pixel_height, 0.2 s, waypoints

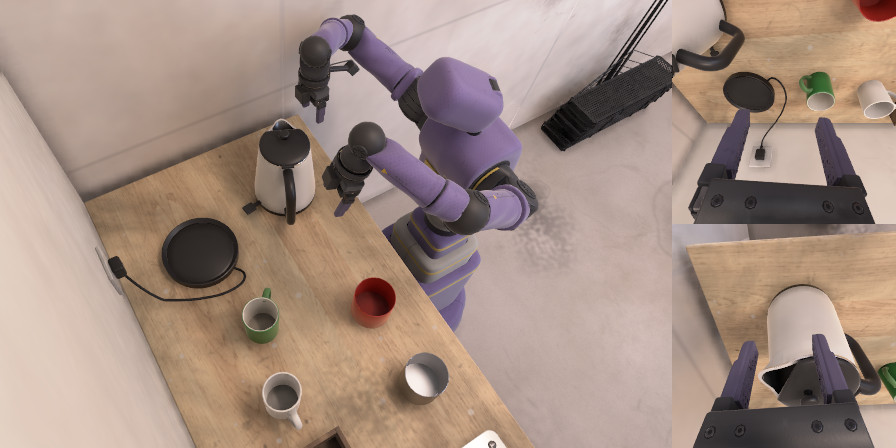R 22 1012 864, 1 100 -2, 58 -2 -81, 48. L 67 920 571, -24 97 -3, 31 4 -95, 58. Camera 1240, 7 87 48, 100 -8 0

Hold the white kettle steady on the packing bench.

R305111240497489500500 L315205321475539535500
